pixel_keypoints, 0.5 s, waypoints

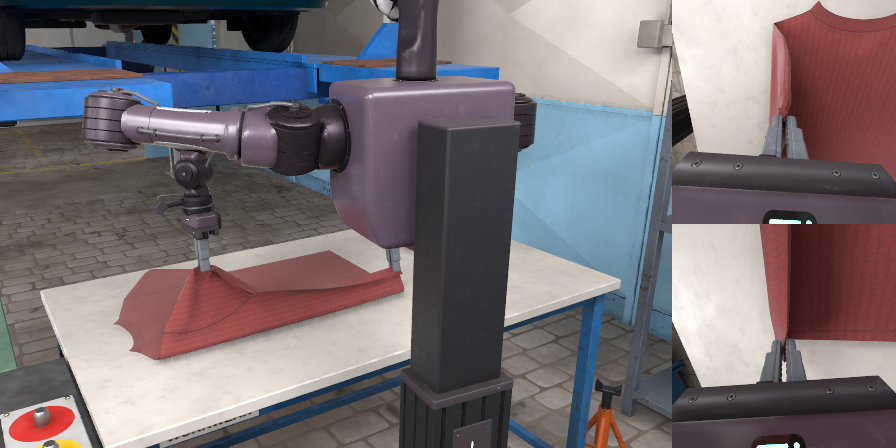R 155 113 1661, 13 99 9, -50 -1 86, 5. L -292 91 1390, 6 98 21, -52 -14 84, 5. Base. Camera 681, 0 -95 -30

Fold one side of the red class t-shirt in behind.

R545496516556563510548563514 L353485542357560542362563538 B500500500
